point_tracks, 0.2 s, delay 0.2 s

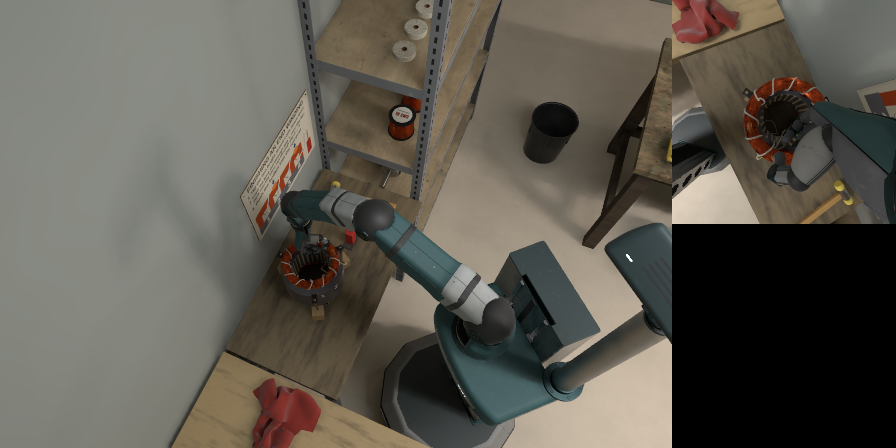R -41 82 1655, 75 39 53, -66 40 64, 10, tips 18 29 107, 18 64 108, 6 44 74. Base. Camera 2517, -6 -47 -88
0: (292.1, 234.6, 1.590)
1: (325.2, 247.3, 1.645)
2: (319.1, 250.8, 1.664)
3: (0.018, 0.029, 0.107)
4: (0.018, 0.064, 0.108)
5: (0.006, 0.044, 0.074)
base: (0.000, 0.000, 0.000)

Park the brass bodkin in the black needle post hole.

0: (309.8, 223.0, 1.588)
1: (331.7, 251.0, 1.639)
2: (326.3, 248.7, 1.663)
3: (0.017, 0.029, 0.107)
4: (0.017, 0.064, 0.108)
